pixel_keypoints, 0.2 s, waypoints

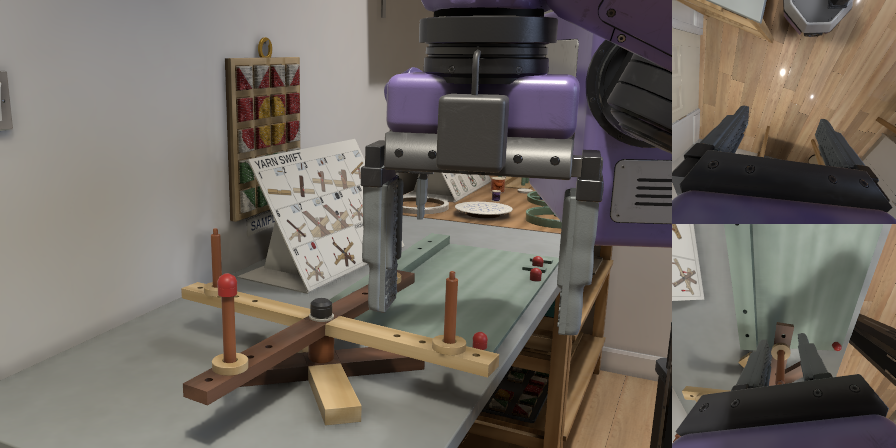R 129 -24 1290, -1 97 23, 97 6 -22, 39. L 78 41 403, -1 97 24, 95 8 -31, 94. Base. Camera 490, 0 -97 -24

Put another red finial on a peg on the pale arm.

R598394546580487546612489545 L646284499 B500500500
